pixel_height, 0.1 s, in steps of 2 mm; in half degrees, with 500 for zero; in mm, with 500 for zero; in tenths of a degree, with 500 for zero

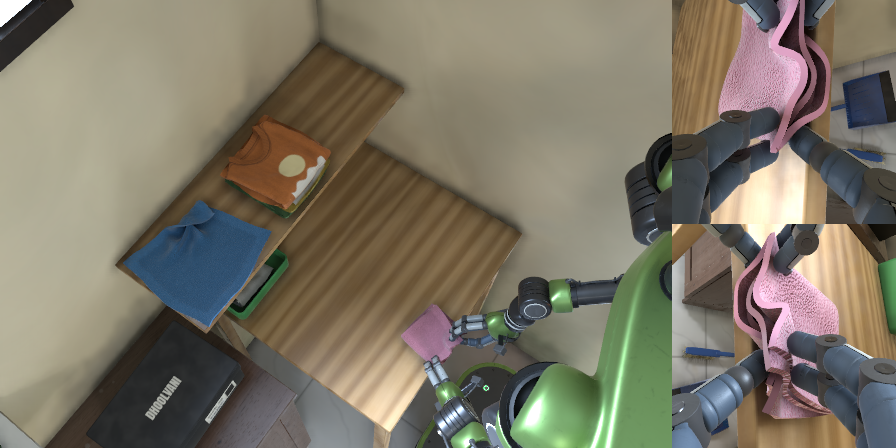R 234 1654 494, -85 52 -5, -50 -79 36, 9, tips 0 -15 147, 12 11 148, -12 11 148. L 177 1666 424, -24 52 82, 50 79 -36, 5, tips 0 12 147, 12 -11 148, -12 -10 147. Base. Camera 2493, -4 90 44, 100 4 0

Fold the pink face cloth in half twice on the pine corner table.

R457336418500500500491t500504498i500492499m500493499 L435366412500500500495t500492499i500508499m500506500 B500500500
